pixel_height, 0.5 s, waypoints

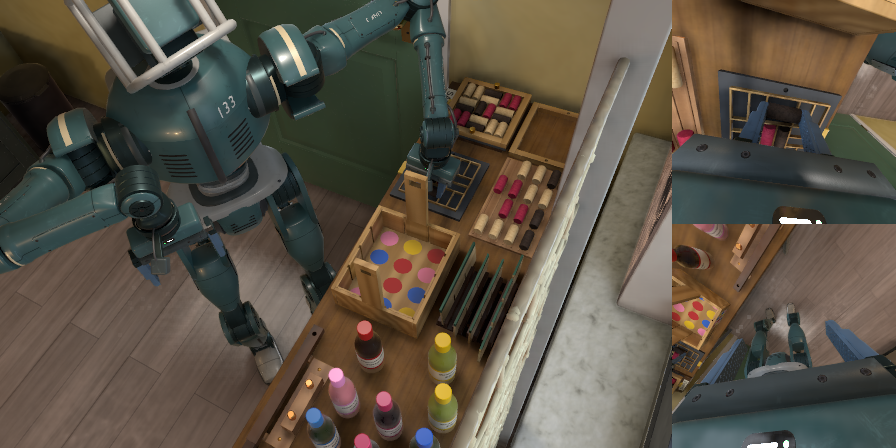R -375 869 526, 0 100 0, -91 0 -42, 110. L 67 1172 872, -8 99 7, -87 -10 49, 44. Base. Camera 1221, -11 82 55, 99 13 0

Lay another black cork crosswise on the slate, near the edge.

L429190035500500500494 B500500500
